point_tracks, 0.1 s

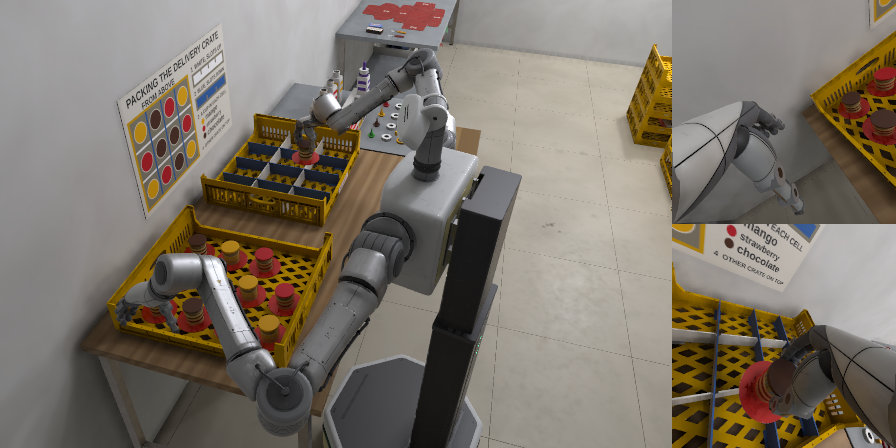R -114 -291 2058, -3 78 63, -60 -52 61, 51, tips 13 16 134, 26 83 136, 7 83 135, -11 46 60. L -428 225 1294, -2 78 63, 95 21 -22, 104, tips 9 10 133, 25 -112 135, 6 -113 135, -11 -113 131. Base. Camera 2032, 2 -78 -63
0: (304.4, 116.2, 1.983)
1: (309.9, 149.2, 2.037)
2: (299.2, 141.0, 2.080)
3: (0.013, 0.016, 0.134)
4: (0.026, 0.083, 0.136)
5: (0.007, 0.083, 0.135)
6: (-0.011, 0.046, 0.060)
10: (142.2, 282.7, 1.218)
11: (175.9, 325.3, 1.280)
12: (129.3, 312.5, 1.307)
13: (0.009, 0.010, 0.133)
14: (0.025, -0.112, 0.135)
15: (0.006, -0.113, 0.135)
16: (-0.011, -0.113, 0.131)
base: (0.000, 0.000, 0.000)

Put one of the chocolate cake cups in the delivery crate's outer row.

0: (315.0, 112.1, 2.019)
1: (319.2, 143.7, 2.077)
2: (310.6, 137.5, 2.111)
3: (0.014, 0.029, 0.132)
4: (0.025, 0.077, 0.135)
5: (0.007, 0.078, 0.134)
10: (142.1, 282.7, 1.218)
11: (175.8, 325.3, 1.280)
12: (129.2, 312.6, 1.307)
